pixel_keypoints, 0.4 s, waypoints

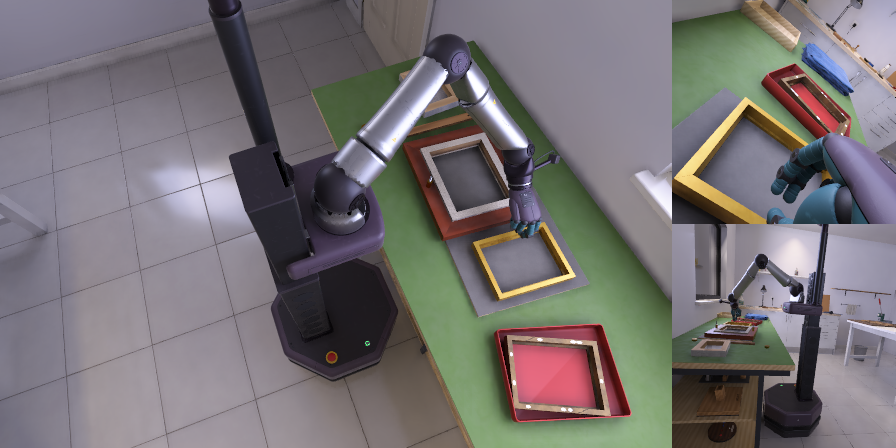R 530 9 1187, 7 56 83, 24 79 -56, 11, tips 16 35 122, 23 61 123, 6 62 123, -10 40 65, -21 39 59. Base. Camera 1989, -4 -44 -90

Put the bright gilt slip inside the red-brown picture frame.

R694468509677496511685514506t499492503i501505502m500505502r500501500l500500501 B500500500
